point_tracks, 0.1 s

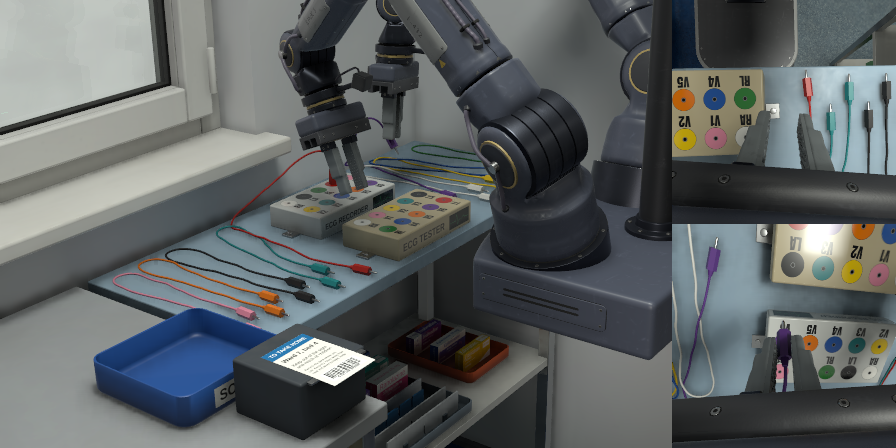R 98 -162 1962, -3 97 25, -46 21 -86, 13. L 26 -62 1754, 31 95 5, -71 27 -65, 25. Base. Camera 707, -3 -93 -36
0: (393.8, 61.9, 1.931)
1: (394.7, 129.4, 1.976)
2: (386.8, 132.0, 1.947)
10: (327.3, 110.2, 1.749)
11: (341.2, 186.7, 1.739)
12: (361.4, 179.7, 1.769)
base: (0.000, 0.000, 0.000)

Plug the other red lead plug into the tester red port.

0: (392.8, 62.9, 1.933)
1: (384.8, 129.7, 1.976)
2: (381.1, 131.4, 1.958)
10: (319.0, 127.1, 1.736)
11: (343.6, 200.6, 1.716)
12: (362.3, 192.5, 1.747)
